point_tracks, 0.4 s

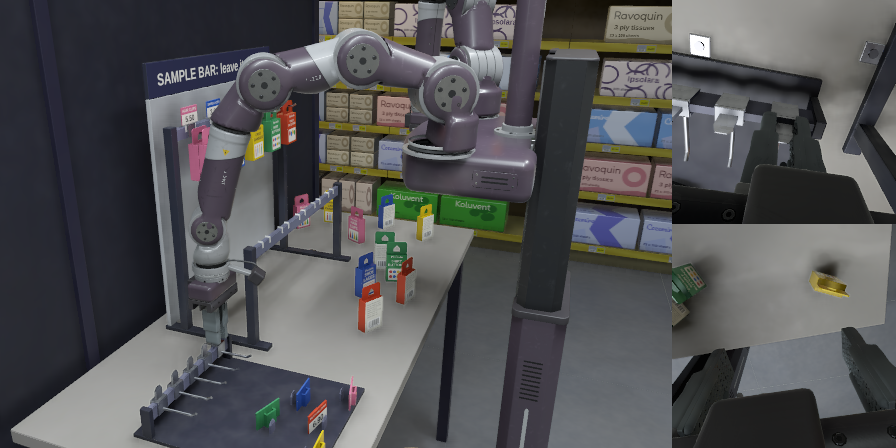R 236 -193 1688, -1 94 35, 36 -32 88, 94. L -229 211 1160, 0 94 34, 36 -32 88, 14. Base. Camera 1480, 1 -94 -35
0: (421.9, 111.1, 1.646)
1: (414.5, 158.8, 1.638)
2: (424.0, 149.7, 1.738)
10: (211.4, 276.3, 1.118)
11: (220.4, 328.9, 1.175)
12: (210.9, 337.5, 1.145)
base: (0.000, 0.000, 0.000)

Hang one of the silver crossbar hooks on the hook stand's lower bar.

0: (422.0, 111.1, 1.646)
1: (414.5, 158.8, 1.638)
2: (424.1, 149.7, 1.738)
10: (211.5, 268.3, 1.113)
11: (218.5, 323.2, 1.163)
12: (213.0, 328.1, 1.146)
